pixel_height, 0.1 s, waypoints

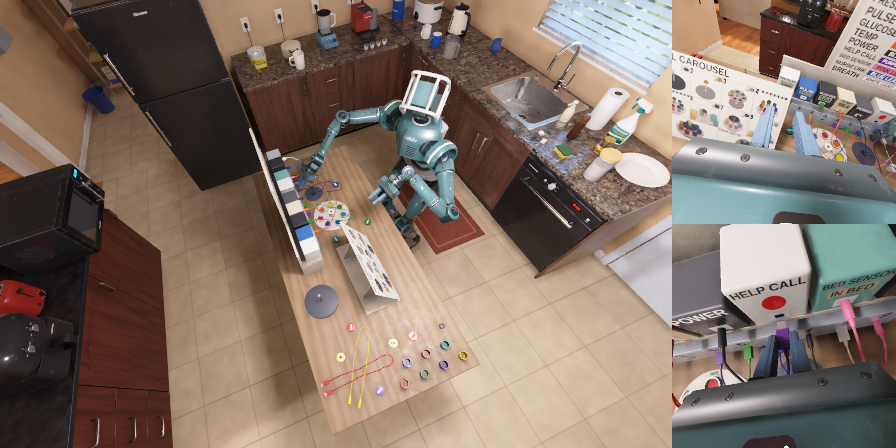R -330 1374 1165, -62 74 -25, -37 -1 93, 17. L 92 1152 858, -80 41 -45, -49 -1 87, 27. Base. Camera 1508, -7 84 53, 100 8 0

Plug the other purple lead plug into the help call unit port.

R296185134500500501483 L372199356501499500500 B500500500
